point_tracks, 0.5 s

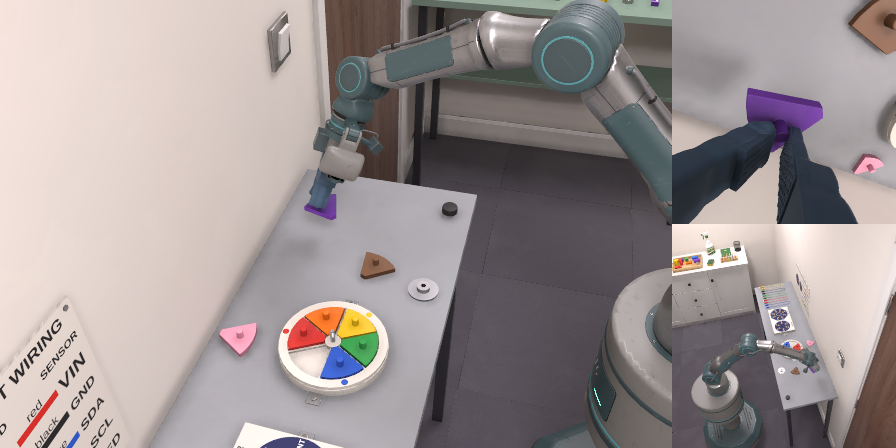R -34 -46 1295, -33 85 42, 5 46 -89, 10. Camera 910, -4 -76 -65
0: (338.4, 142.8, 1.245)
1: (317.3, 195.6, 1.308)
2: (317.7, 202.2, 1.282)

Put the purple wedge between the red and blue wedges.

0: (321.0, 180.3, 1.162)
1: (310.6, 244.6, 1.203)
2: (318.0, 248.0, 1.189)
